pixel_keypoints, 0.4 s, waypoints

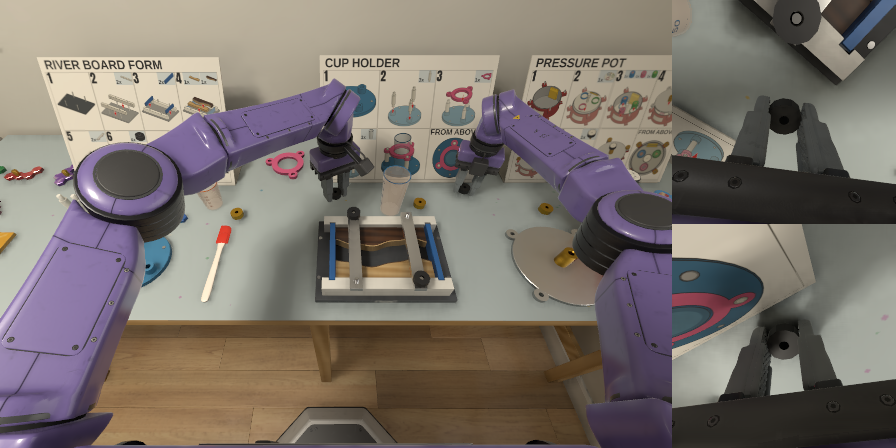R 337 -96 752, 0 63 78, 95 25 -20, 28. L -2 -75 671, 0 63 78, -88 37 -30, 28. Base. Head 0 52. Camera 545, 0 -62 -78

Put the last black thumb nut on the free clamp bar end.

R650370462623429466639433468 L498388500494453506502449494 B500500500
